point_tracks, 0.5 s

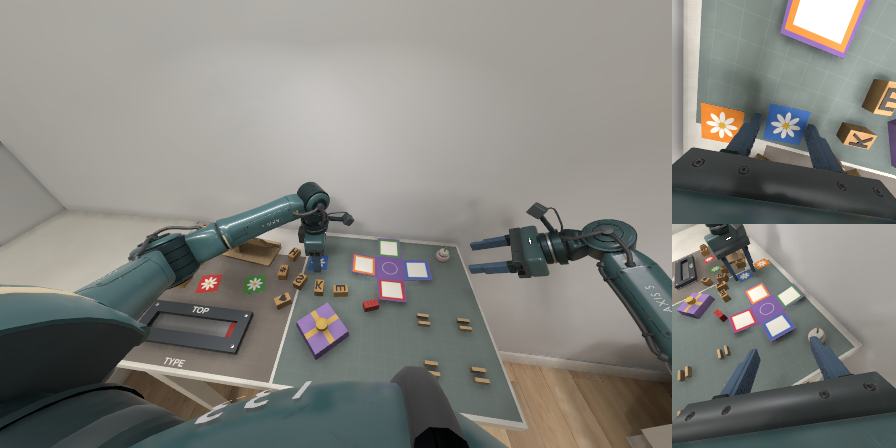R 337 79 538, -70 24 67, 45 -58 68, 70. L -50 100 648, 1 76 65, -3 65 -76, 61. Base. Camera 1333, 0 -76 -65
0: (541.0, 247.8, 0.457)
1: (474.5, 269.4, 0.508)
2: (475.7, 243.8, 0.569)
10: (314.7, 226.4, 0.571)
11: (316.2, 268.9, 0.618)
12: (318.8, 247.5, 0.679)
base: (0.000, 0.000, 0.000)

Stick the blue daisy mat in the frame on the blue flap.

0: (541.8, 247.8, 0.456)
1: (475.0, 269.5, 0.507)
2: (476.2, 243.8, 0.567)
10: (314.4, 225.6, 0.566)
11: (316.1, 268.2, 0.614)
12: (318.7, 246.6, 0.675)
